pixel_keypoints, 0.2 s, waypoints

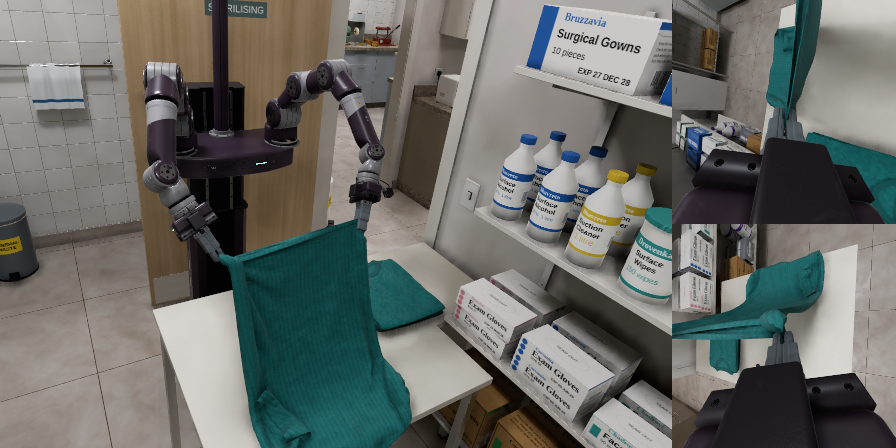R -284 75 1108, 53 82 22, -72 56 -41, 3. L 69 7 1304, -17 96 -24, -47 14 87, 7. Base. Camera 1815, 10 -87 -48

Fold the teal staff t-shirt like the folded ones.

R350487523381545524376550527 L524447520515506524521504519 B500500500
